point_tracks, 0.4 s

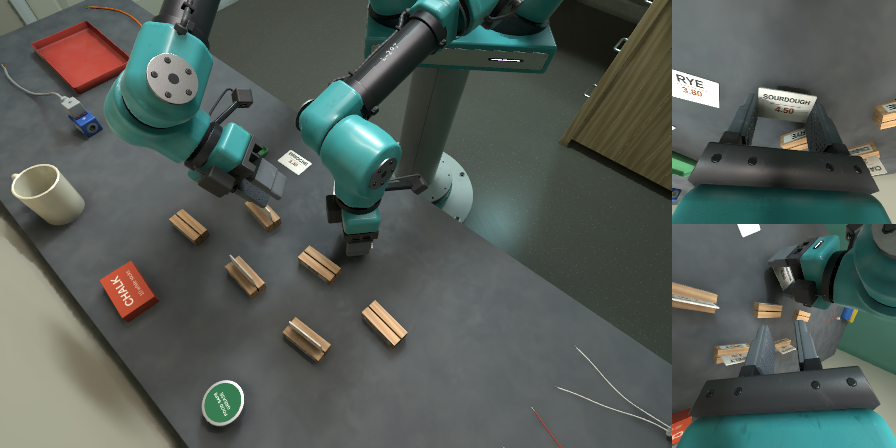R -98 -50 577, 70 48 53, 70 -28 -66, 28. L 32 13 677, -1 54 84, 13 84 -53, 59. Camera 1412, 0 -54 -84
0: (195.4, 140.5, 0.513)
1: (258.7, 194.0, 0.593)
2: (277.7, 182.9, 0.561)
10: (358.1, 188.1, 0.576)
11: (357.5, 250.9, 0.656)
12: (350.4, 211.8, 0.698)

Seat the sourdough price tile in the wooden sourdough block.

0: (195.1, 141.6, 0.521)
1: (259.0, 191.1, 0.603)
2: (277.8, 178.6, 0.573)
10: (359.6, 178.6, 0.557)
11: (359.2, 241.1, 0.642)
12: (335.9, 205.6, 0.674)
